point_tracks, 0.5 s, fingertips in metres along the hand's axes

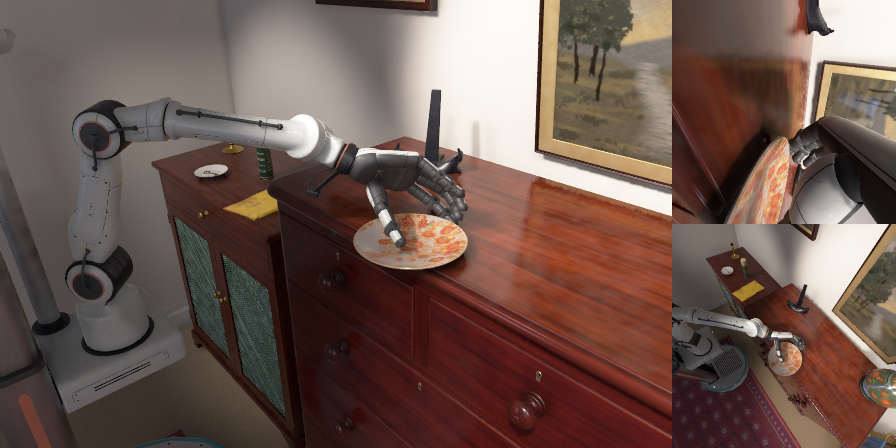R 177 6 1075, 51 78 -37, 81 -29 52, 125, tips 21 -7 177, 30 138 178, 5 139 178, -18 140 172, -39 137 151. Camera 1753, -6 -89 -46
0: (391.9, 180.3, 1.119)
1: (397.8, 237.1, 1.038)
2: (450.9, 215.9, 1.112)
3 thumb: (0.021, -0.007, 0.177)
4 index: (0.030, 0.138, 0.178)
5 middle: (0.005, 0.139, 0.178)
6 ring: (-0.018, 0.140, 0.172)
7 little: (-0.039, 0.137, 0.151)

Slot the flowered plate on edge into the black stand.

0: (390.6, 180.9, 1.116)
1: (396.1, 237.8, 1.035)
2: (449.4, 217.0, 1.109)
3 thumb: (0.021, -0.006, 0.176)
4 index: (0.030, 0.136, 0.179)
7 little: (-0.039, 0.140, 0.149)
